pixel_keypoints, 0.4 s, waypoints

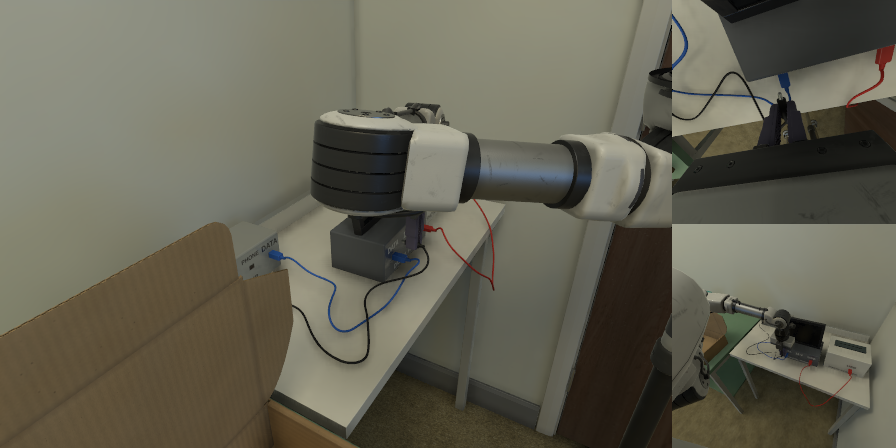R 148 31 841, 3 89 45, 55 -39 74, 10. Base. Camera 520, -4 -88 -46

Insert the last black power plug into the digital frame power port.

R587442558582528559586522549 B500500500
